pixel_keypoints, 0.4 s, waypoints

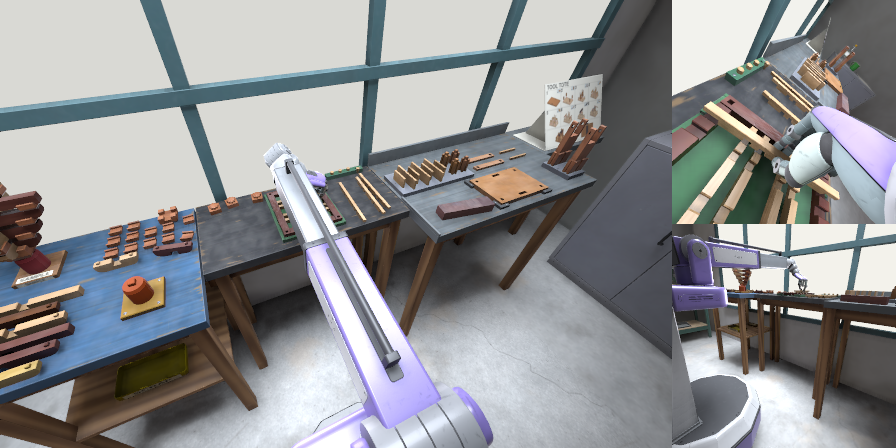R -74 -101 1013, 1 71 71, 91 -30 28, 7, tips 15 37 122, 24 58 122, 6 59 123, -8 28 64, -17 31 56. Base. Camera 1487, 0 -73 -68

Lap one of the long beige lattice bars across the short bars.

R477420508478462509481460506t501512496i499495499m500494498r500500499l501499501 B500500500
